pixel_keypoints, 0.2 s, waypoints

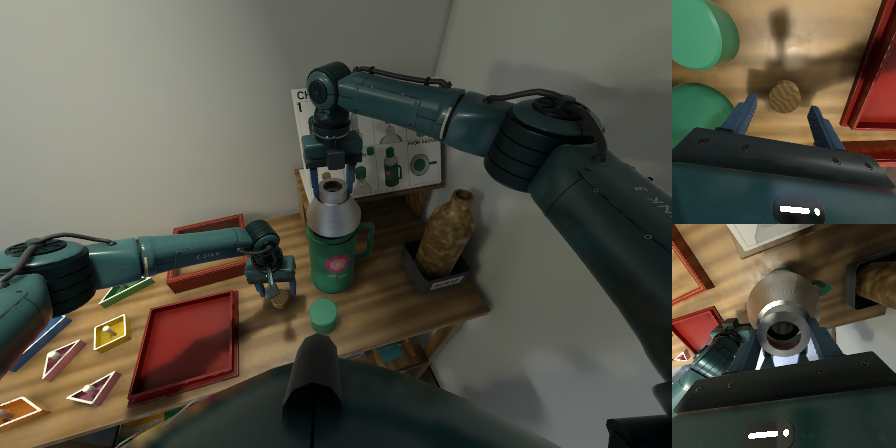R -7 -77 563, 1 71 71, 98 -15 14, 63. L -154 178 679, 1 71 70, -100 5 -3, 71. Base. Camera 678, 0 -71 -71

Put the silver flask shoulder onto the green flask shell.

R494370498480450500511444497 L433557500 B500500500
